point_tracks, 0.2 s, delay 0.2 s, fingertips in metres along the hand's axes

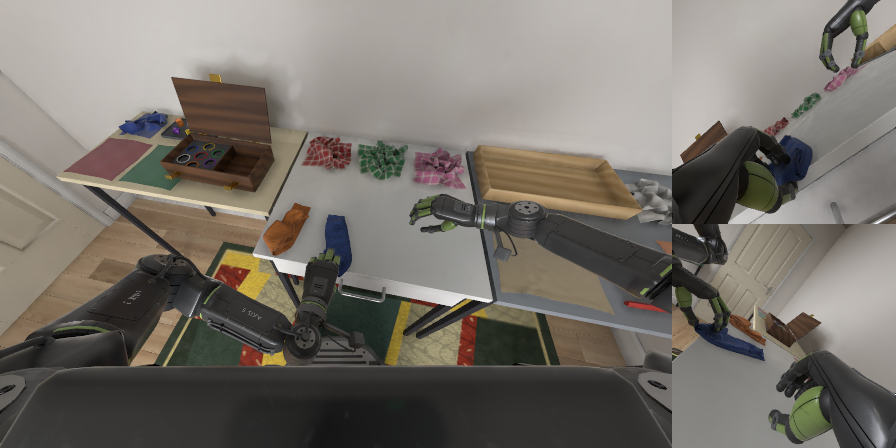R 231 2 620, -44 33 84, -78 -60 -18, 24, tips 15 27 124, 21 66 125, 4 67 125, -13 67 122, -27 68 110. L -8 124 611, 12 -2 99, -17 98 4, 27, tips 15 -33 125, 21 -72 126, 4 -78 125, -13 -60 122, -28 -60 109. Base. Head 0 55. Camera 1362, 0 -57 -82
0: (457.5, 207.0, 0.520)
1: (424.2, 228.5, 0.624)
2: (412.8, 218.9, 0.616)
3 thumb: (0.015, 0.027, 0.124)
4 index: (0.021, 0.066, 0.125)
5 middle: (0.004, 0.067, 0.125)
6 ring: (-0.013, 0.067, 0.122)
7 little: (-0.027, 0.068, 0.110)
10: (324.7, 280.8, 0.492)
11: (330.5, 277.0, 0.612)
12: (333.6, 260.0, 0.610)
13 thumb: (0.015, -0.033, 0.125)
14 index: (0.021, -0.072, 0.126)
15 middle: (0.004, -0.078, 0.125)
16 ring: (-0.013, -0.060, 0.122)
17 little: (-0.028, -0.060, 0.109)
base: (0.000, 0.000, 0.000)
head: (-0.002, 0.961)

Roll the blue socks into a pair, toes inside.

0: (457.4, 207.0, 0.520)
1: (424.1, 228.5, 0.624)
2: (412.8, 219.0, 0.617)
6 ring: (-0.012, 0.067, 0.122)
7 little: (-0.027, 0.069, 0.110)
10: (326.8, 266.7, 0.492)
11: (330.9, 273.3, 0.606)
12: (333.4, 260.8, 0.612)
13 thumb: (0.016, -0.045, 0.121)
14 index: (0.021, -0.065, 0.124)
15 middle: (0.004, -0.075, 0.125)
16 ring: (-0.013, -0.069, 0.121)
17 little: (-0.028, -0.071, 0.109)
base: (0.000, 0.000, 0.001)
head: (-0.004, 0.961)
